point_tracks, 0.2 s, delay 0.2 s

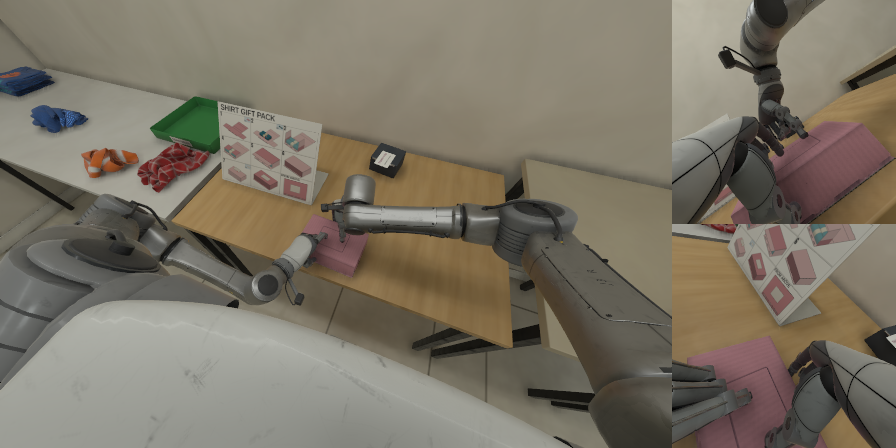R 6 19 762, -7 79 61, -20 -61 77, 54, tips 11 4 134, 15 101 135, 7 47 80, -11 44 72. L -53 80 735, 35 6 94, -41 91 9, 46, tips 12 -8 132, 16 -93 134, 7 -47 80, -11 -43 71. Base. Head 21 56. Camera 706, 0 -55 -83
0: (339.7, 198.2, 0.689)
1: (339.1, 235.5, 0.733)
2: (334.5, 221.9, 0.790)
3: (0.011, 0.004, 0.134)
4: (0.015, 0.101, 0.135)
5: (0.007, 0.047, 0.080)
6: (-0.011, 0.044, 0.072)
10: (300.9, 249.2, 0.622)
11: (314.8, 256.5, 0.738)
12: (322.9, 238.5, 0.732)
13: (0.012, -0.008, 0.132)
14: (0.016, -0.093, 0.134)
15: (0.007, -0.047, 0.080)
16: (-0.011, -0.043, 0.071)
base: (0.000, 0.000, 0.000)
head: (0.365, 0.980)

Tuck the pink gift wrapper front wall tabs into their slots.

0: (339.2, 198.6, 0.689)
1: (338.2, 234.5, 0.739)
2: (334.5, 223.7, 0.784)
4: (0.018, 0.091, 0.136)
10: (301.9, 247.6, 0.627)
11: (315.7, 254.9, 0.742)
12: (323.4, 237.7, 0.737)
13: (0.012, -0.011, 0.132)
14: (0.016, -0.093, 0.135)
15: (0.007, -0.047, 0.079)
16: (-0.011, -0.043, 0.070)
